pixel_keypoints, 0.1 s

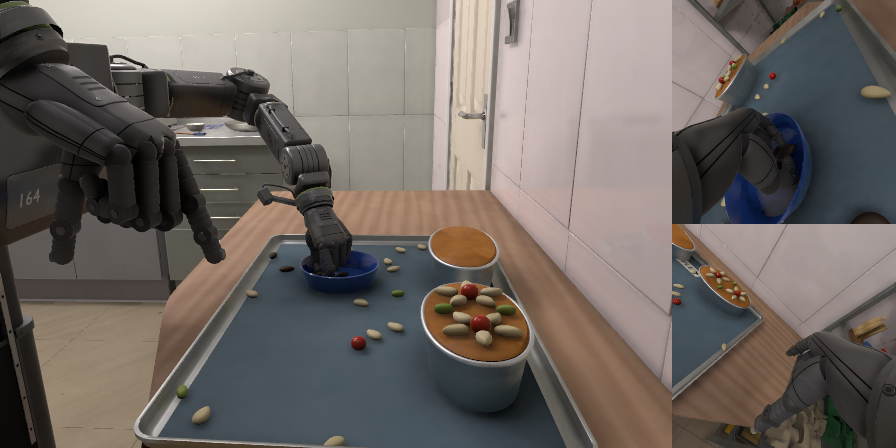R -126 16 340, 3 96 28, 100 -1 -7, 61, tips 12 -11 103, 13 89 104, 5 36 62, -8 33 55, -18 33 50. L -21 91 886, 3 96 28, -42 -24 87, 7, tips 14 -24 91, 16 -51 91, 6 -38 54, -8 -35 49, -18 -35 44. Base. Camera 1273, -2 -96 -28

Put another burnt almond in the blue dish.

R276242500t500500500i500499500m500500500l500500500 L481460498481561501489570495t500502500i500496500m500500500r500500500l500501501 B500500500
